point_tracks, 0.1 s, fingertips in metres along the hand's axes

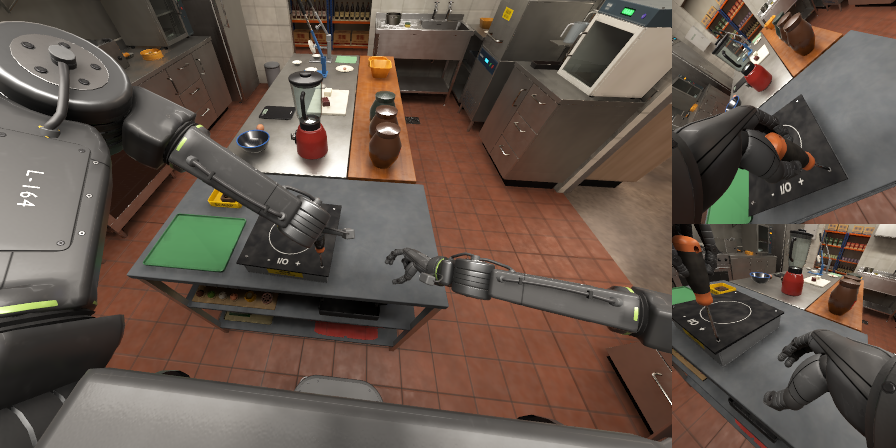R 153 126 601, -52 57 64, -11 -78 61, 44, tips 13 11 105, 20 68 105, 6 68 105, -8 34 55, -18 33 50. L -42 33 573, 0 64 77, 2 77 -64, 25, tips 14 -19 104, 20 -56 105, 6 -57 105, -9 -36 47, -18 -35 43. Base. Head 6 51. Camera 722, 0 -62 -78
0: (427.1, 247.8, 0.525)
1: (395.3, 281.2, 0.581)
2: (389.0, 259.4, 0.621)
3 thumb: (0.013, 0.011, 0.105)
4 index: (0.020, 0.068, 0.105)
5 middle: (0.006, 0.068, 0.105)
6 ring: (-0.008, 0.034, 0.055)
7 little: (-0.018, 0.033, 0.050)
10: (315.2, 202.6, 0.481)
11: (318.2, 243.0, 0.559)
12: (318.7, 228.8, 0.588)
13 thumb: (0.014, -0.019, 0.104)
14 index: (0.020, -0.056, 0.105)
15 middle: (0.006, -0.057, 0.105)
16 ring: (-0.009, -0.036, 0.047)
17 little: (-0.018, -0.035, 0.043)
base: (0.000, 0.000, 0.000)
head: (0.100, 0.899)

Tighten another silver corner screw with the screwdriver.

0: (427.0, 247.7, 0.525)
1: (395.3, 281.2, 0.582)
2: (389.0, 259.4, 0.621)
6 ring: (-0.008, 0.034, 0.054)
10: (314.6, 203.0, 0.481)
11: (314.7, 239.9, 0.566)
12: (321.1, 231.6, 0.582)
13 thumb: (0.016, -0.039, 0.098)
14 index: (0.019, -0.047, 0.102)
15 middle: (0.005, -0.048, 0.102)
16 ring: (-0.009, -0.036, 0.046)
